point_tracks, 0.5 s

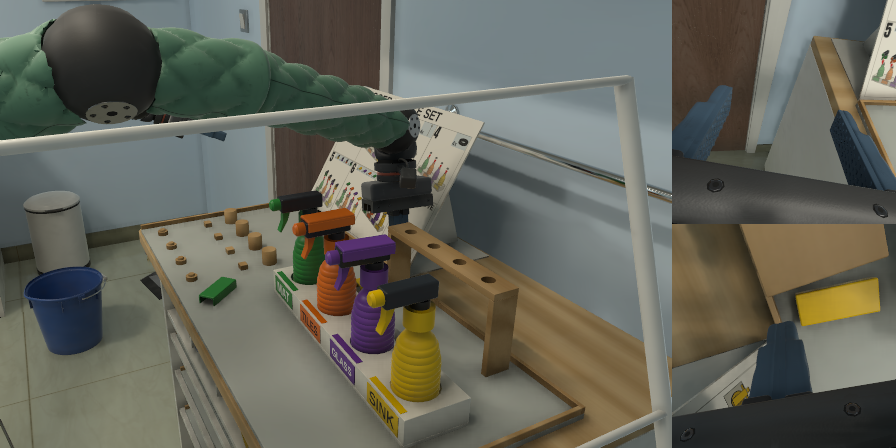R 110 44 1035, 8 98 19, -93 14 -34, 0. L -283 -225 1474, 89 29 35, 24 36 -90, 78. Base. Camera 498, 0 -93 -38
0: (395.1, 179.1, 1.012)
1: (404.4, 248.0, 1.038)
2: (393.9, 249.8, 1.032)
10: (169.9, 113.0, 1.432)
11: (219.9, 135.2, 1.429)
12: (217.3, 126.1, 1.518)
base: (0.000, 0.000, 0.000)

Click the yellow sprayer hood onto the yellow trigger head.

0: (395.7, 197.4, 1.018)
1: (405.0, 265.5, 1.044)
2: (394.5, 267.4, 1.037)
10: (170.2, 113.2, 1.432)
11: (220.2, 135.4, 1.430)
12: (217.6, 126.3, 1.518)
